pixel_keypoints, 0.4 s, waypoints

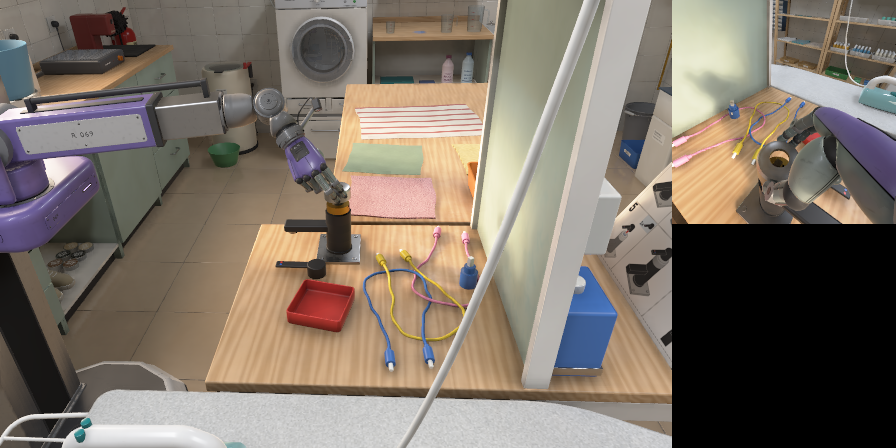R 0 -77 1125, 54 66 52, 21 49 -84, 52, tips 15 13 123, 25 79 123, 6 80 123, -8 28 67, -17 30 58. Base. Camera 670, -3 -86 -51

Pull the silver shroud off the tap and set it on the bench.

R467373490496425486501441496t503538487i497477496m500480495r500501497l500501499 B500500500
